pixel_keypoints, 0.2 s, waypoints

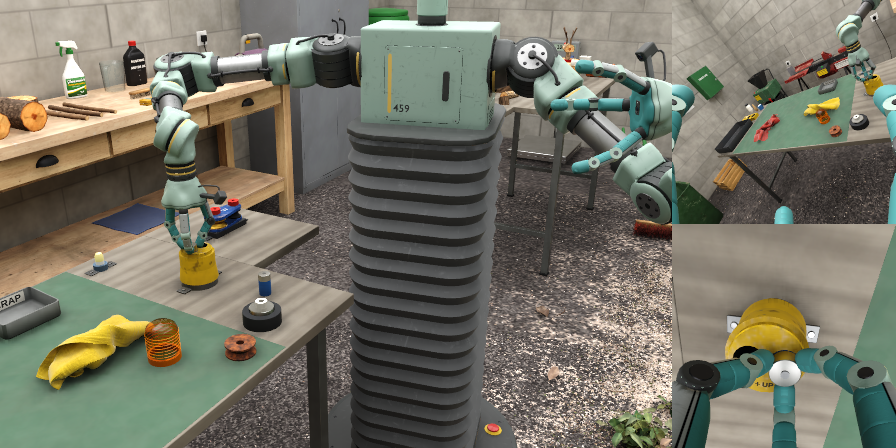R -309 42 1395, 4 92 38, -81 25 -53, 20, tips 0 -17 147, 16 9 146, -15 9 146. L 351 -162 965, -100 6 7, 5 -32 94, 142, tips 0 82 147, 71 -41 147, -71 -41 147. Base. Camera 661, -2 -93 -38

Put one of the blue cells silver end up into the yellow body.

R349449500360526497349531502t500507497i491495496m508495496 L819325500 B501500500
